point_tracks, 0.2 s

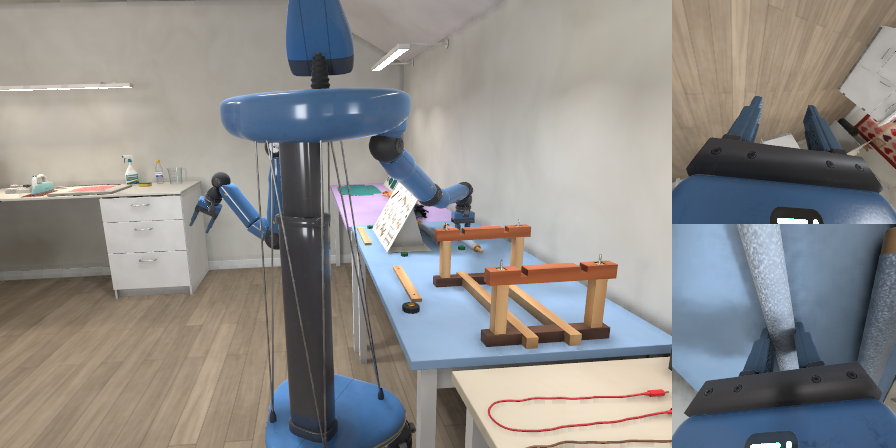R 586 63 1991, 3 97 23, -100 4 -6, 31. L -571 9 1798, -48 81 32, -87 -41 -26, 60. Base. Camera 1371, -3 -97 -23
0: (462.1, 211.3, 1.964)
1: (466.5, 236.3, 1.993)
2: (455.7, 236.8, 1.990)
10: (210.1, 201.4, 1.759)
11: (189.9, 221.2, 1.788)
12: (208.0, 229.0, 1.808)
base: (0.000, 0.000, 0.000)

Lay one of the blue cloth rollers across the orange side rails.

0: (462.1, 211.2, 1.964)
1: (463.2, 236.4, 1.992)
2: (459.0, 236.6, 1.990)
